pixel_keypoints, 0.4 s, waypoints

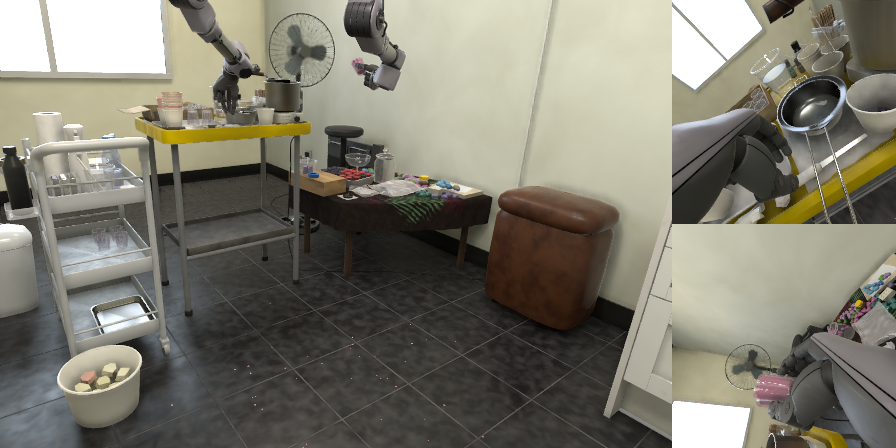R 95 -587 1679, -72 -47 51, 55 5 83, 33, tips 15 23 124, 23 71 125, 5 71 125, -12 43 55, -28 40 51. L -395 -426 1674, -4 94 34, 59 30 -75, 25, tips 15 -26 125, 22 -67 125, 5 -67 126, -11 -40 67, -27 -38 59. Base. Camera 1009, 4 -94 -34

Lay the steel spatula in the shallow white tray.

R549280500521263504526268496t505529490i499483495m500485494r500500500l500500500 L395300514398350517394348511t500500500i500501501m500500500r500500499l500500500 B500500500
